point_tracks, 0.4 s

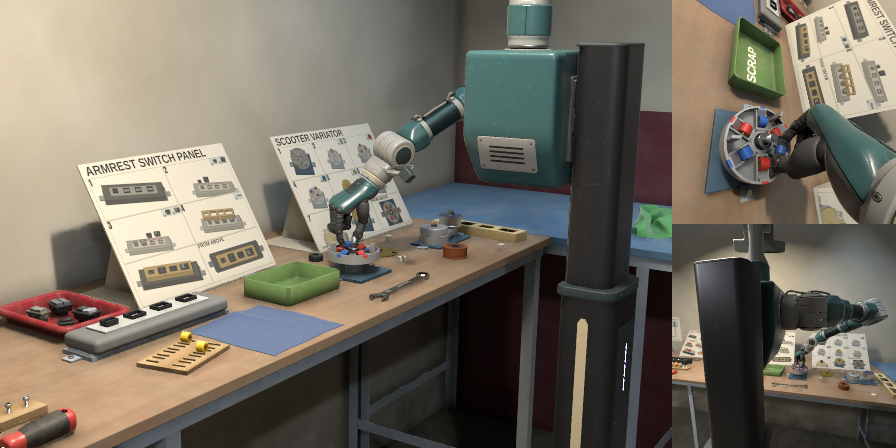R 26 39 1997, -5 95 32, -91 8 -40, 3, tips 15 33 124, 16 58 126, 6 44 67, -10 41 60, -21 40 55. Base. Camera 515, 0 -98 -21
0: (350.1, 187.9, 1.959)
1: (351.6, 240.5, 2.002)
2: (341.9, 241.4, 1.992)
3: (0.015, 0.033, 0.124)
4: (0.016, 0.058, 0.126)
5: (0.006, 0.044, 0.067)
6: (-0.010, 0.041, 0.060)
7: (-0.021, 0.040, 0.055)
base: (0.000, 0.000, 0.000)

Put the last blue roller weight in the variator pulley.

0: (351.4, 187.1, 1.958)
1: (351.3, 240.0, 1.999)
2: (342.8, 240.5, 1.991)
3: (0.016, 0.039, 0.122)
4: (0.017, 0.054, 0.125)
5: (0.006, 0.044, 0.066)
6: (-0.011, 0.042, 0.059)
7: (-0.021, 0.040, 0.054)
